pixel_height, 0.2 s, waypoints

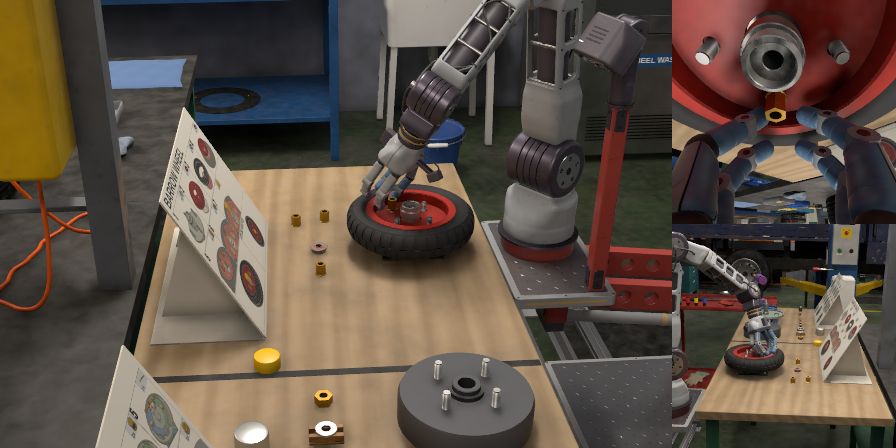R 81 771 1614, -36 89 28, -62 0 -78, 23, tips 18 -20 147, 18 20 147, -18 18 146, -18 -18 146. Base. Camera 866, 0 46 89, 100 1 0

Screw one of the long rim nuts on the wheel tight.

R384196096500503500499t500501500i500501500m500499500r500500500 B500500500
